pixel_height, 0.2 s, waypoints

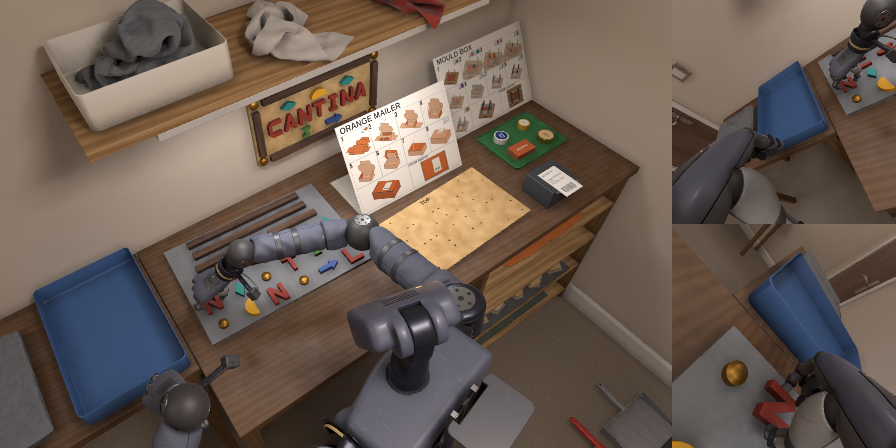R -375 1213 751, -16 96 24, -84 0 -54, 25, tips 15 19 124, 15 75 125, 6 44 71, -10 40 62, -21 40 56. L -325 994 385, 0 100 0, 74 0 -67, 96, tips 15 12 123, 21 -106 124, 4 -106 125, -13 -107 122, -28 -104 102. Base. Camera 1246, -2 76 65, 100 3 0

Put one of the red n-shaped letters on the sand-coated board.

R211296054500500500485t501516497i501484497m500500497r500500497l501500499 L184402253 B500500500
